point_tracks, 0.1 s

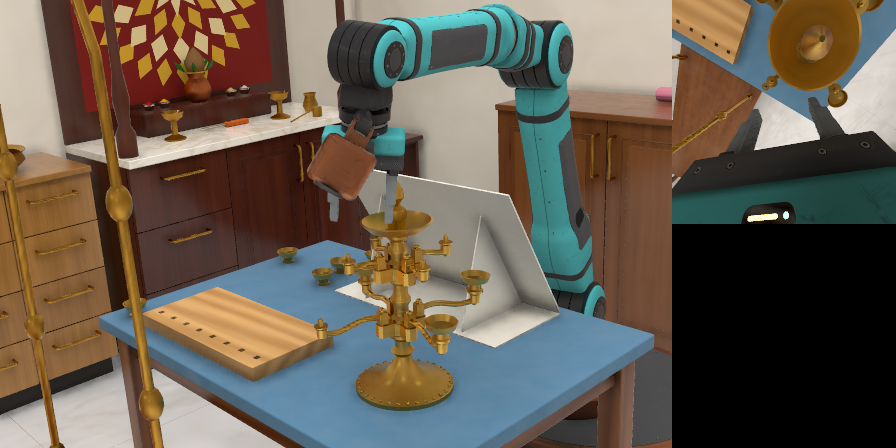R 36 -16 1186, -2 92 40, 100 5 -7, 66. Base. Camera 642, -7 -95 -29
0: (363.2, 130.0, 1.138)
1: (330.4, 210.2, 1.189)
2: (390.9, 213.1, 1.183)
base: (0.000, 0.000, 0.000)

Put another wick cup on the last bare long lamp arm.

0: (336.4, 111.7, 1.199)
1: (306.3, 187.9, 1.252)
2: (363.5, 190.7, 1.247)
